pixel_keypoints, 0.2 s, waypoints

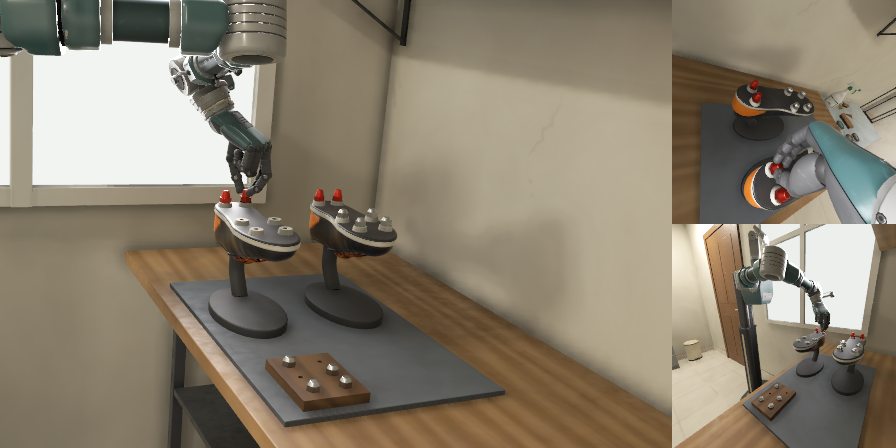R -159 -66 1483, -10 96 26, 96 17 -24, 4, tips 14 36 124, 23 54 124, 7 57 125, -9 41 57, -21 40 52. Base. Camera 533, 10 -96 -25

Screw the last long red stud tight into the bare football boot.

R415345500407443502414447498t503511496i499496498m499493497r499501499l500500500 B500500500
